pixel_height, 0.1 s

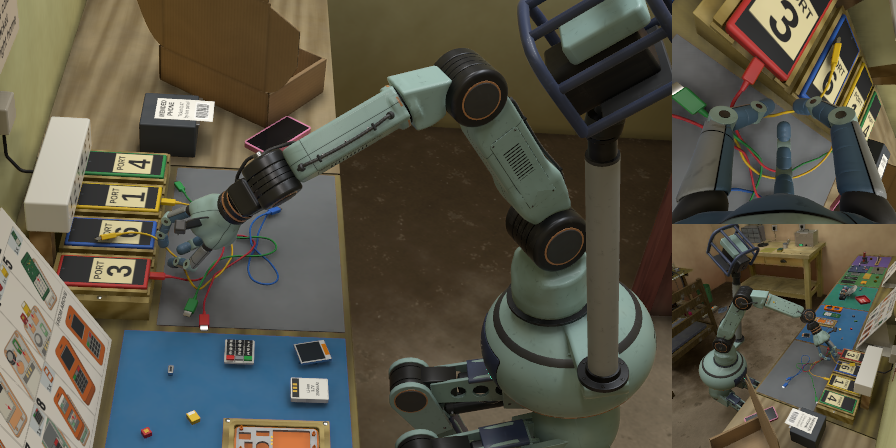R -167 1168 1418, -62 76 17, -13 -32 94, 25, tips 0 -21 147, 18 10 146, -18 10 147. Base. Camera 1227, 6 61 79, 100 -9 0

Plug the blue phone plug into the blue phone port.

R174243071500500500499t500500500i500499501m500499500 B500500500
